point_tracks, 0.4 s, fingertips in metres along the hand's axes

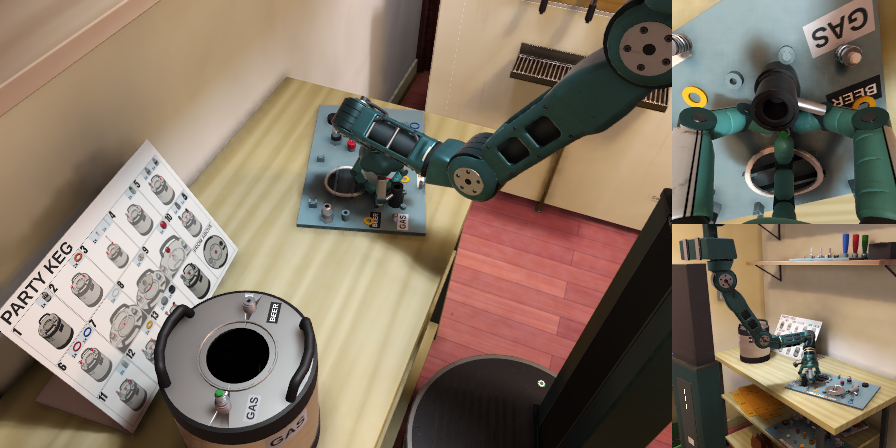R 93 -64 1267, 0 68 74, -87 36 -34, 14, tips 0 -15 136, 14 8 136, -13 8 136. Base. Camera 1705, 0 -68 -73
0: (380.8, 151.7, 1.178)
1: (384.0, 191.2, 1.272)
2: (371.0, 196.6, 1.261)
3 thumb: (0.000, -0.015, 0.136)
4 index: (0.014, 0.008, 0.136)
5 middle: (-0.013, 0.008, 0.136)
base: (0.000, 0.000, 0.000)

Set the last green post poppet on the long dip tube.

0: (380.8, 151.7, 1.178)
1: (381.4, 192.2, 1.270)
2: (373.7, 195.4, 1.263)
3 thumb: (0.000, -0.012, 0.136)
4 index: (0.010, 0.006, 0.135)
5 middle: (-0.010, 0.006, 0.135)
